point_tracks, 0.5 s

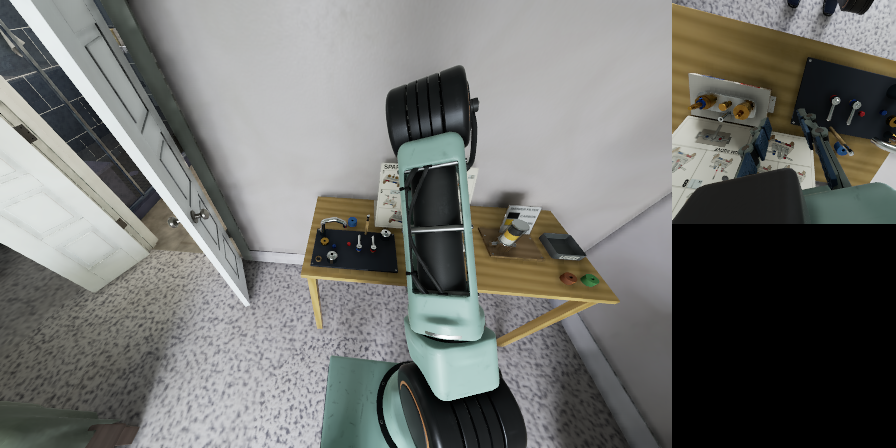R 277 -6 800, 0 66 75, -93 28 -25, 48. Base. Camera 739, 0 -67 -75
0: (422.4, 195.9, 0.710)
1: (420.5, 218.7, 0.808)
2: (404.4, 224.0, 0.791)
base: (0.000, 0.000, 0.000)

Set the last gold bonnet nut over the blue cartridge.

0: (396.2, 199.8, 0.717)
1: (391.2, 218.0, 0.828)
2: (387.0, 231.3, 0.785)
